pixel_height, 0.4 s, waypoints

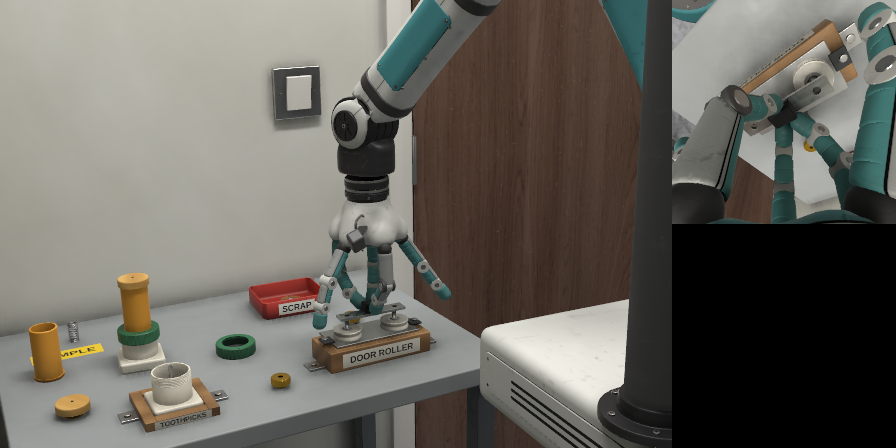R 33 421 1098, 0 100 0, -43 0 90, 13, tips 0 -15 146, 89 -29 144, 8 12 145, -8 12 145, -100 -33 140. Base. Camera 499, -1 27 96, 100 3 0

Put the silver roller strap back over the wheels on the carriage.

R369308068500500500487t500509496i500500501m499492497r501493496l499500500 B500500500
